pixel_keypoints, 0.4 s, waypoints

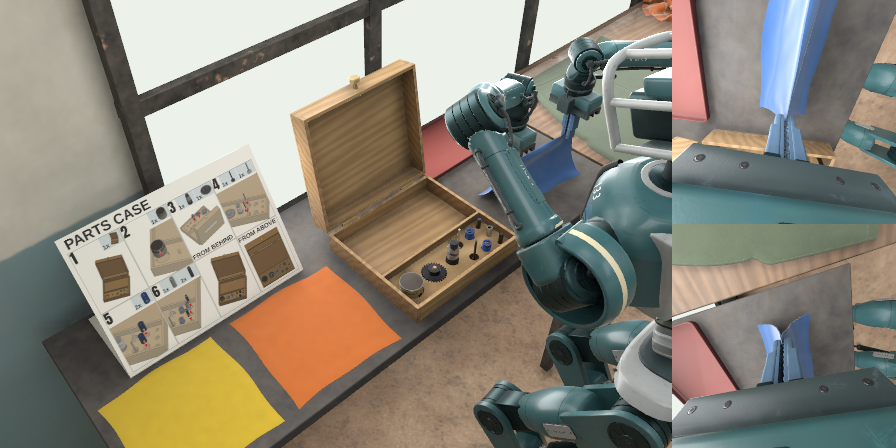R 559 -220 1639, 5 72 69, 59 54 -61, 3. L 385 -128 1554, 5 72 69, 58 54 -61, 3. Base. Camera 1907, -5 -72 -69

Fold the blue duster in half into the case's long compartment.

R742276482727338484737346482 L676328481673399481664389483 B500500500
